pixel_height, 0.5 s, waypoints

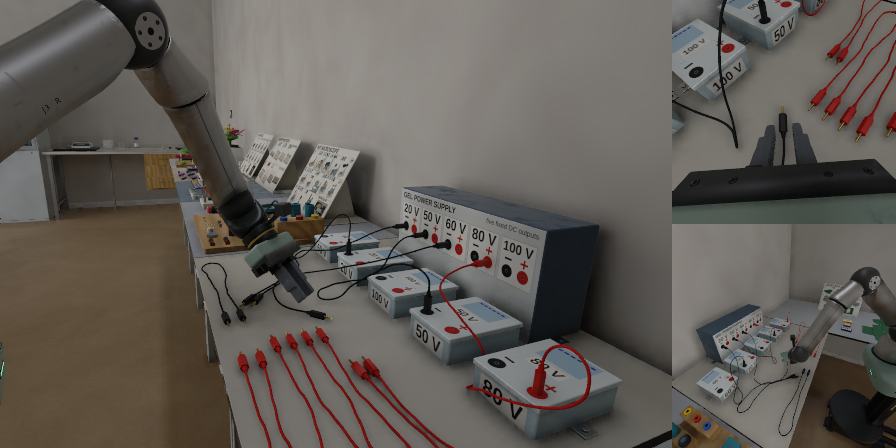R -55 327 725, 64 72 -28, -41 0 -91, 22. Base. Camera 375, 1 25 97, 100 -3 0

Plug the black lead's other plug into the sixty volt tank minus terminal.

R314308018500503501500 B500500500
